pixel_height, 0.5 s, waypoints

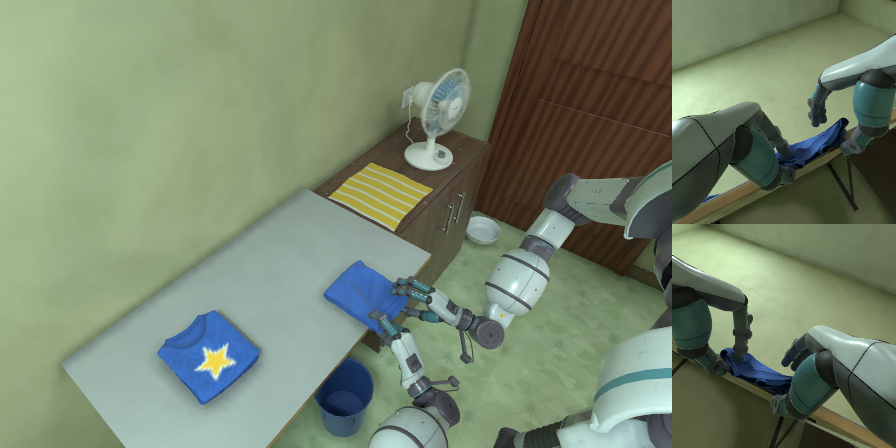R 185 966 695, -87 33 37, -29 -94 14, 59, tips 22 27 153, 30 104 154, 6 108 154. L 119 967 608, -53 33 78, 19 95 -26, 31, tips 22 -35 154, 30 -67 156, 6 -106 155. Camera 970, 0 69 73, 100 0 0

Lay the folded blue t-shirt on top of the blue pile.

R399298012500500500498t500503500i500500500m500500500 L379324012500500500479t499489499i500506499m500501500
